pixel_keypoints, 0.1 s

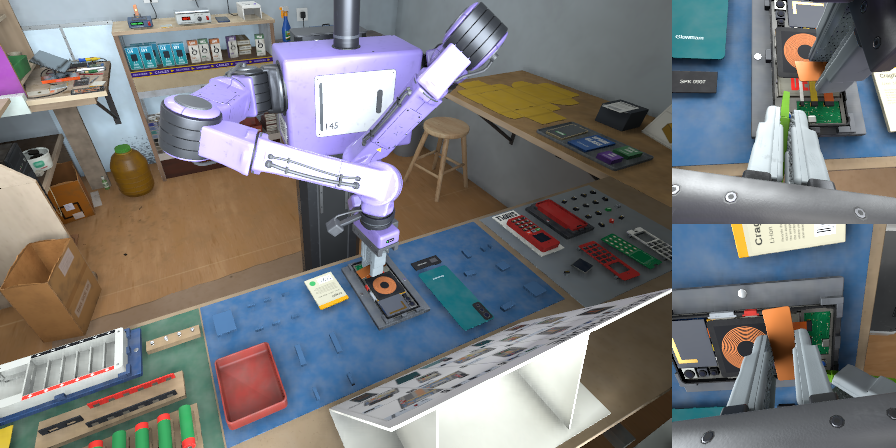R 79 90 798, 0 78 62, -50 -54 68, 21. L 97 50 856, 17 98 -11, -97 14 -18, 10. Base. Camera 618, 0 -78 -62

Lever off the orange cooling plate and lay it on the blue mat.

R528507471532580476521567468 L531455499536531500544529498 B500500500
